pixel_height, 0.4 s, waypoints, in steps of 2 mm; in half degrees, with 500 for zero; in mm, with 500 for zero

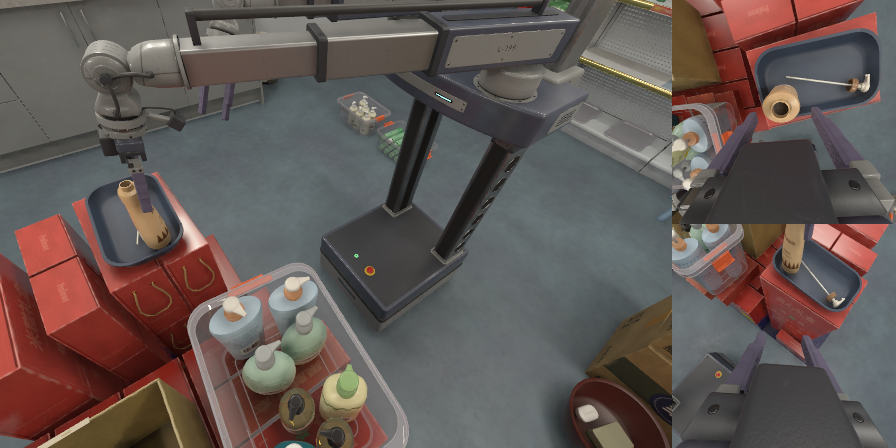R -269 431 698, -19 84 -51, -94 0 34, 52. L -358 466 452, -15 98 -10, -50 0 86, 80. Camera 1473, 5 77 64, 100 -7 0

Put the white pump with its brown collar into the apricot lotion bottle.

R141126520500447499493 L209177514490520531500
